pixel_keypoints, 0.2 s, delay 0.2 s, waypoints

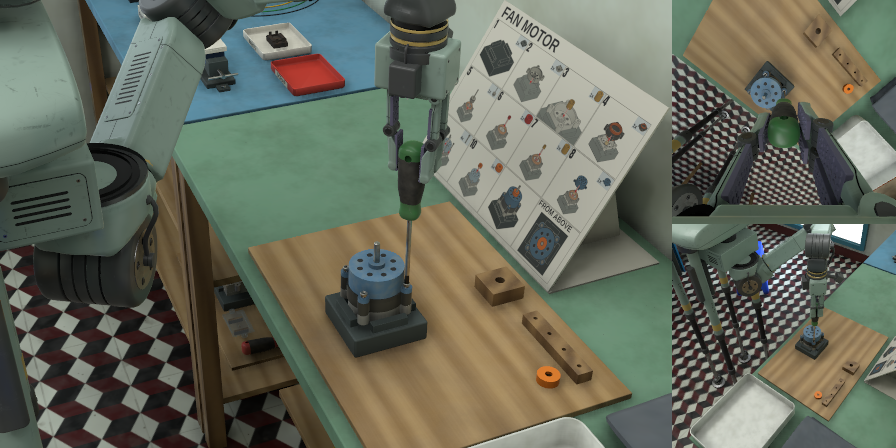R 91 -78 1182, 0 83 55, 90 24 -36, 31. Base. Camera 864, 0 -83 -55

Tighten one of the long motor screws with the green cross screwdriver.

R581263500573391506581417493 B500500500
